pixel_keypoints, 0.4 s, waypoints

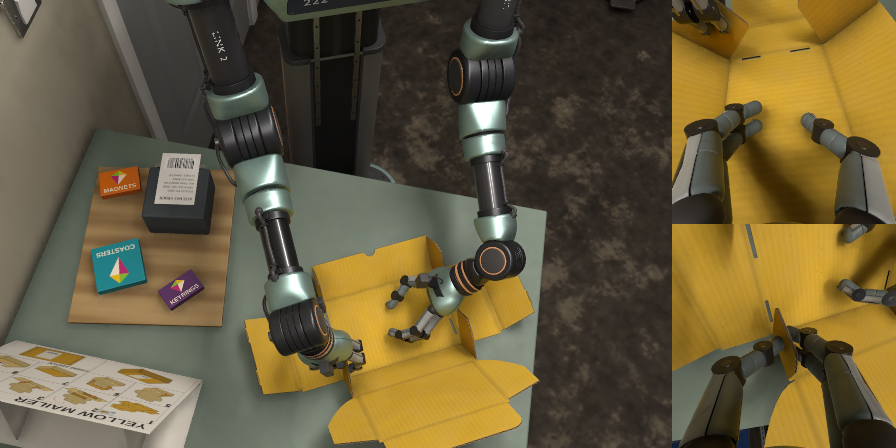R 13 243 1232, 29 39 87, 94 -27 -19, 0, tips 0 -8 144, 12 7 146, -12 9 147. L 112 173 1317, -72 48 50, -16 -81 56, 42, tips 0 27 144, 12 -32 146, -12 -32 146. Base. Camera 1278, 1 -44 -90

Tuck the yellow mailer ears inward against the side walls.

R481662535496688533506684533t500507497i500492496m500492497 L609595507555612509563659507t500505501i500500500m500501501 B500500500
